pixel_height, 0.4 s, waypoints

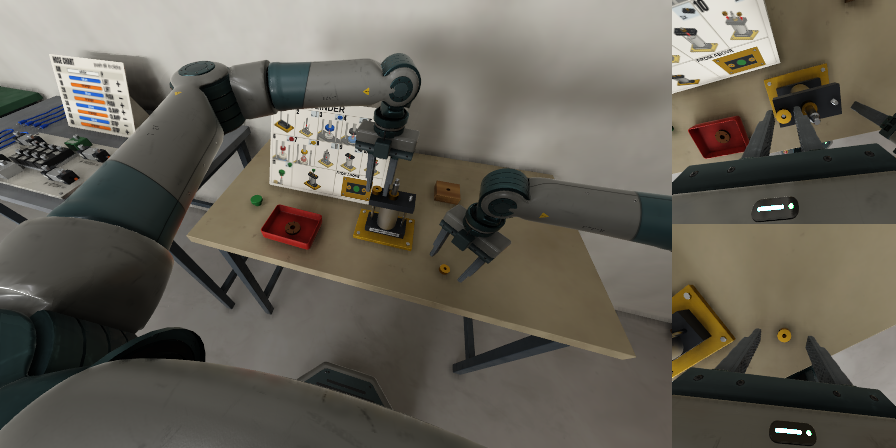R 300 546 300, 0 100 0, 57 0 -82, 82. L 111 421 461, 0 100 0, 93 0 -38, 36. Base. Head 16 51. Camera 588, 0 78 63, 100 0 0

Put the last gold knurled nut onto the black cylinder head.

R447263041 L377187168500392500500 B500500500 E500500
